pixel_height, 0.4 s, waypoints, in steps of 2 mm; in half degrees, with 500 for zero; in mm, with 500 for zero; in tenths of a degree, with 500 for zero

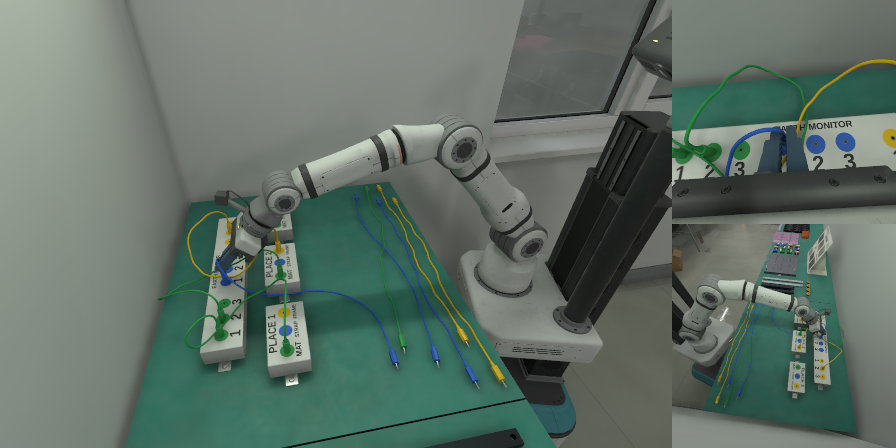R -261 530 586, -66 74 -12, -18 0 98, 5. Base. Camera 1424, -1 59 81, 100 1 0

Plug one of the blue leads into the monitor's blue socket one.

R223271436500500499495
